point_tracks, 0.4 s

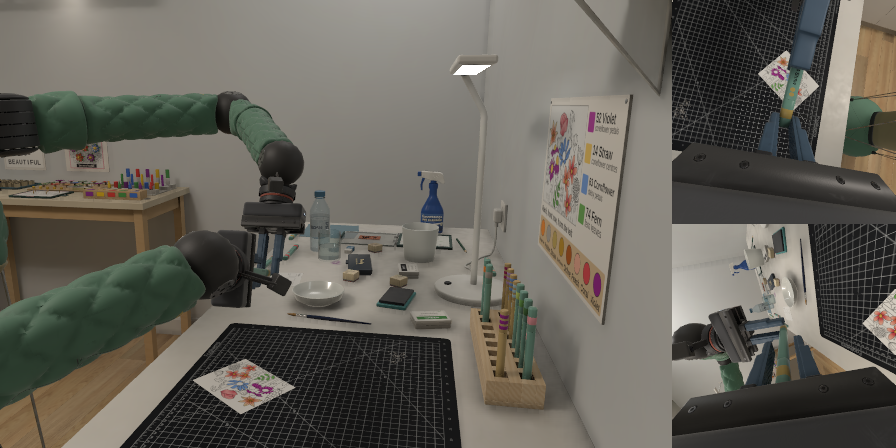R -137 80 877, 16 13 98, -6 99 -12, 28. L -124 81 956, -8 95 -29, -99 -4 16, 15. Base. Camera 457, 0 -97 -22
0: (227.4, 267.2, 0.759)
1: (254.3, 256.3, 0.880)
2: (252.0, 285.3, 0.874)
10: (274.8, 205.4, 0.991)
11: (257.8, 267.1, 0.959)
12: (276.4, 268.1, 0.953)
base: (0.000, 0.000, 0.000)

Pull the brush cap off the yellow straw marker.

0: (227.3, 266.8, 0.759)
1: (253.5, 264.3, 0.878)
2: (252.5, 276.5, 0.876)
10: (275.0, 205.5, 0.991)
11: (261.9, 267.4, 0.958)
12: (272.5, 267.9, 0.954)
